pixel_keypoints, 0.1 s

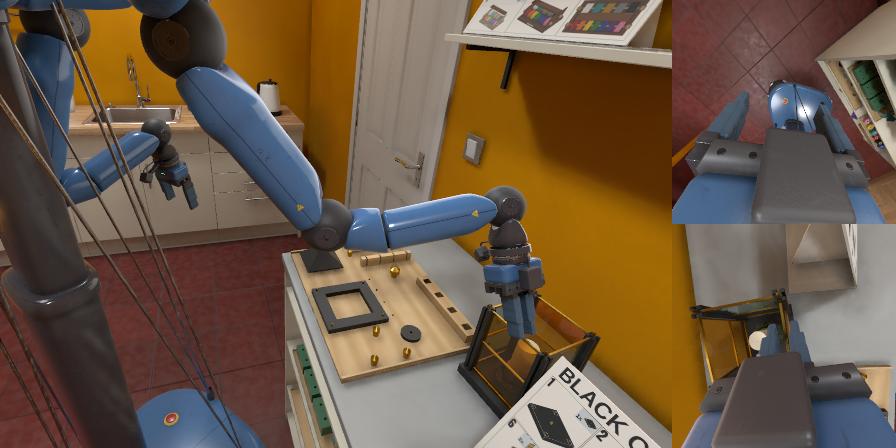R 336 189 667, 16 99 2, -91 15 -39, 18. L -478 -75 1142, 4 78 63, 86 29 -42, 94. Base. Camera 671, 6 -87 -48

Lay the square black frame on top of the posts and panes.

R673529490694620502670634485 B500500500
